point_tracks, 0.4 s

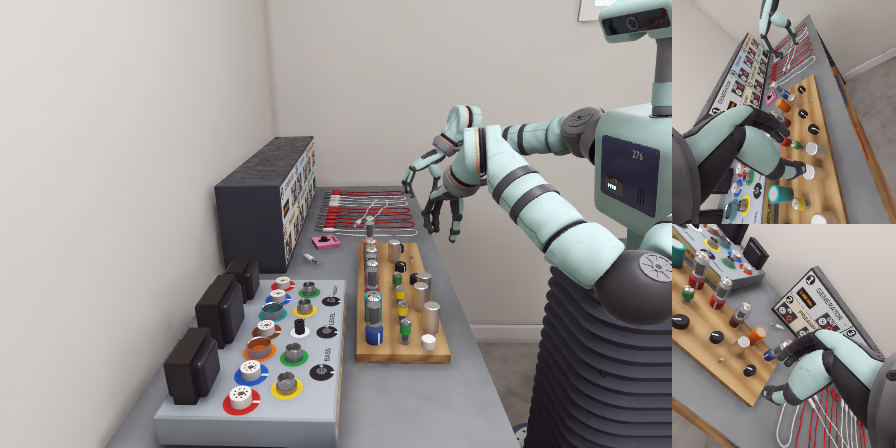R 222 -79 1089, 3 94 34, -100 2 5, 40, tips 12 13 104, 18 66 105, 4 66 105. L 210 16 827, 3 94 35, 43 30 -85, 40, tips 13 -13 105, 18 -65 105, 4 -66 105. Base. Camera 494, -3 -94 -35
0: (422.9, 145.5, 1.048)
1: (432.8, 192.0, 1.088)
2: (409.2, 192.4, 1.091)
3: (0.012, 0.013, 0.104)
4: (0.018, 0.066, 0.105)
5: (0.004, 0.066, 0.105)
10: (446.2, 170.9, 0.786)
11: (452.4, 236.1, 0.802)
12: (432.5, 226.2, 0.853)
13: (0.013, -0.013, 0.105)
14: (0.018, -0.065, 0.105)
15: (0.004, -0.066, 0.105)
base: (0.000, 0.000, 0.000)

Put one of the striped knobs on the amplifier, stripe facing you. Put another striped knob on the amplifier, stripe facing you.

0: (419.0, 151.9, 1.055)
1: (429.2, 197.8, 1.095)
2: (405.5, 198.3, 1.098)
3: (0.012, 0.012, 0.104)
5: (0.003, 0.065, 0.105)
10: (440.8, 177.3, 0.807)
11: (447.1, 240.7, 0.823)
12: (428.1, 230.8, 0.875)
13: (0.012, -0.013, 0.104)
14: (0.018, -0.066, 0.105)
